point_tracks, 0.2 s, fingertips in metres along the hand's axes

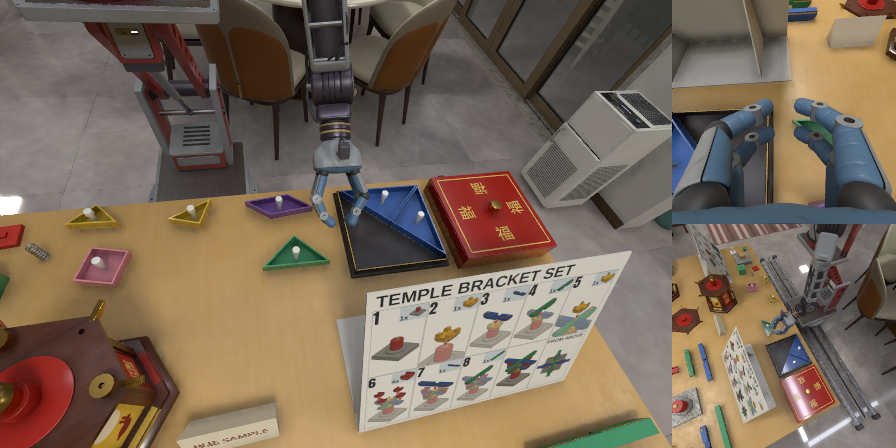R 8 -11 606, 6 99 13, -98 8 -18, 22, tips 18 -19 147, 18 19 147, -18 19 146, -18 -20 146. Base. Camera 623, 11 -54 -83
0: (335.6, 155.5, 0.591)
1: (349.4, 216.6, 0.610)
2: (328.5, 218.2, 0.602)
3 thumb: (0.018, -0.019, 0.147)
4 index: (0.018, 0.019, 0.147)
5 middle: (-0.018, 0.019, 0.146)
6 ring: (-0.018, -0.020, 0.146)
base: (0.000, 0.000, 0.000)

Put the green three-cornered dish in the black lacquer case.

0: (329.1, 159.6, 0.587)
1: (334.7, 222.6, 0.601)
2: (313.1, 220.9, 0.598)
3 thumb: (0.018, -0.018, 0.147)
5 middle: (-0.018, 0.020, 0.146)
